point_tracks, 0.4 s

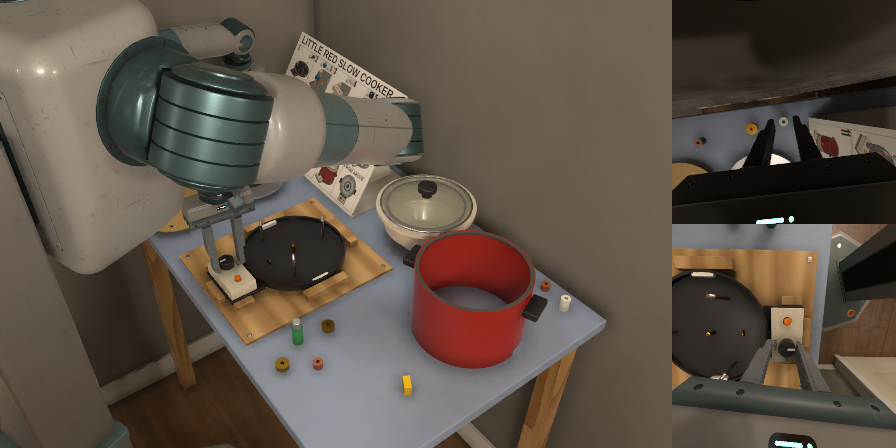R -218 73 1329, 3 77 63, -89 31 -34, 42. L -250 -258 1725, -6 69 72, 82 -38 43, 33. Base. Camera 961, -2 -77 -64
0: (218.5, 212.7, 1.253)
1: (241.3, 254.3, 1.340)
2: (212.2, 264.5, 1.319)
10: (237.3, 85.6, 1.639)
11: (248.3, 121.0, 1.737)
12: (230.3, 127.4, 1.714)
base: (0.000, 0.000, 0.000)

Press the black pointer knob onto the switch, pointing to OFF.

0: (217.7, 210.7, 1.247)
1: (241.1, 252.3, 1.334)
2: (212.1, 262.7, 1.313)
10: (237.0, 85.5, 1.638)
11: (248.0, 120.9, 1.736)
12: (230.0, 127.3, 1.713)
